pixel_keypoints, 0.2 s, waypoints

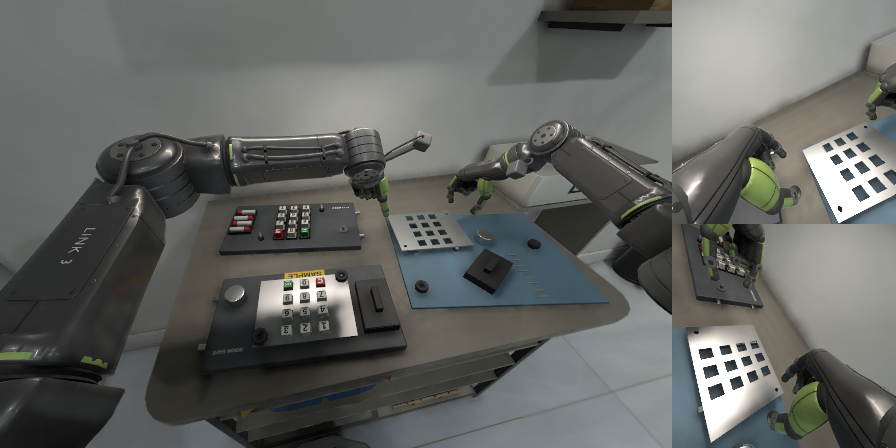R 330 -53 640, 1 74 67, -67 -50 55, 29, tips 15 16 124, 15 77 126, 6 43 74, -10 40 66, -21 39 60. L 111 -49 593, 34 69 64, 10 65 -75, 28, tips 15 -17 124, 15 -77 125, 6 -43 74, -10 -40 66, -21 -39 60. Base. Head 10 41. Camera 469, 0 -76 -65

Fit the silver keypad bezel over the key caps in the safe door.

R656409492640481479626468479t500500500i500500500m500500500r500500500l500500500 L537413519552485513546465521t500500500i500500500m499500500r500499500l500500500
